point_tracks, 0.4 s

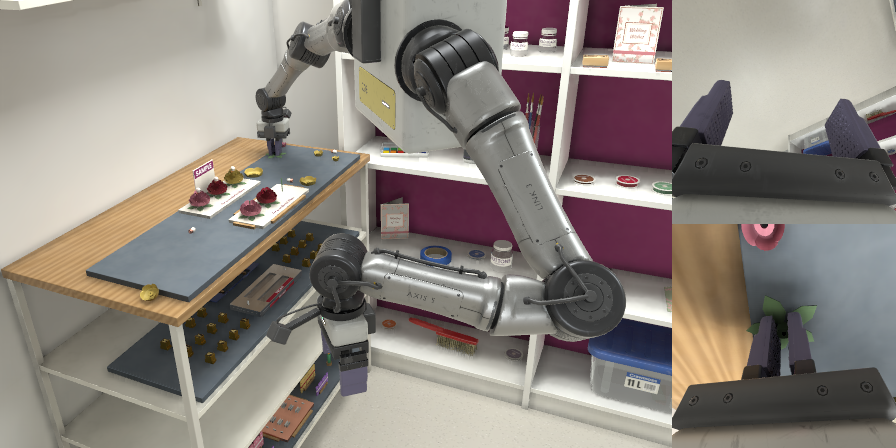R -197 -239 2084, 4 89 45, 98 5 -20, 12. L 12 214 980, 4 89 45, -27 -42 87, 94. Base. Camera 742, -4 -89 -45
0: (271.2, 113.6, 2.030)
1: (269.5, 149.3, 2.087)
2: (279.0, 149.6, 2.081)
10: (339.9, 297.0, 0.927)
11: (332.8, 341.4, 1.030)
12: (353.5, 387.2, 0.931)
base: (0.000, 0.000, 0.000)

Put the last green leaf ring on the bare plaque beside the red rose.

0: (270.9, 110.4, 2.025)
1: (269.5, 146.2, 2.082)
2: (278.5, 146.5, 2.076)
